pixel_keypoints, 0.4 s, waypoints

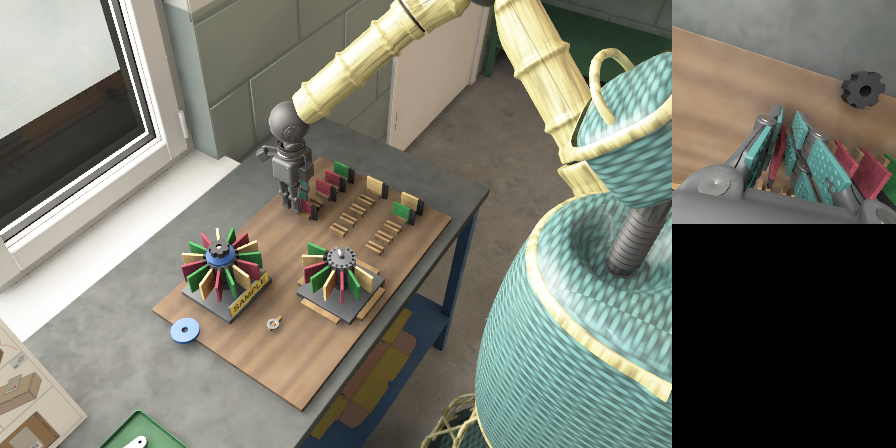R -97 -56 1427, 0 69 73, 57 -60 56, 15. Camera 1046, 0 -69 -73

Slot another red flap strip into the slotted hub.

R456406500456468503461459498
